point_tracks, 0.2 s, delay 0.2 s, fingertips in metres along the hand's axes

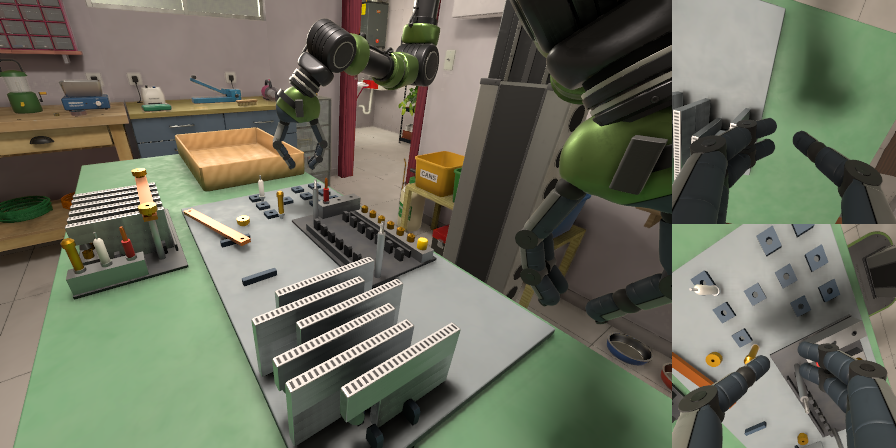R -77 -140 697, 1 88 47, 99 -8 14, 27, tips 0 -22 145, 12 22 146, -12 22 146. L 201 58 260, -2 88 47, 66 36 -65, 16, tips 0 17 145, 12 -16 146, -12 -16 146. Base. Camera 348, 2 -88 -47
0: (297.2, 103.3, 0.640)
1: (290.1, 161.0, 0.693)
2: (311.2, 159.9, 0.700)
3 thumb: (0.000, -0.022, 0.145)
4 index: (0.012, 0.022, 0.146)
5 middle: (-0.012, 0.022, 0.146)
10: (647.7, 149.0, 0.203)
11: (603.1, 303.6, 0.248)
12: (552.4, 281.6, 0.271)
13 thumb: (0.000, 0.017, 0.145)
14 index: (0.012, -0.016, 0.146)
15 middle: (-0.012, -0.016, 0.146)
base: (0.000, 0.000, 0.000)

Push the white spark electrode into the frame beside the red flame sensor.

0: (258.4, 106.9, 0.687)
1: (253.4, 160.0, 0.742)
2: (273.5, 160.0, 0.745)
10: (646.9, 149.0, 0.203)
11: (602.7, 303.5, 0.248)
12: (551.8, 281.4, 0.272)
13 thumb: (0.000, 0.017, 0.146)
14 index: (0.012, -0.016, 0.147)
15 middle: (-0.012, -0.016, 0.147)
